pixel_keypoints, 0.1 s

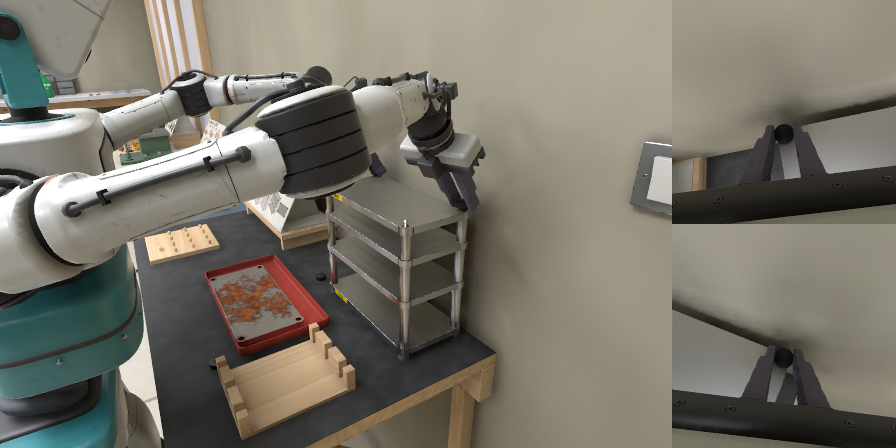R 244 -44 768, 49 55 68, 67 25 -69, 27. L 103 -139 1015, 56 64 52, 41 33 -85, 27. Base. Camera 582, -5 -92 -38

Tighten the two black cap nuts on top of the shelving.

R597398529623462490630466510 L512359522540417511539414490 B500500500
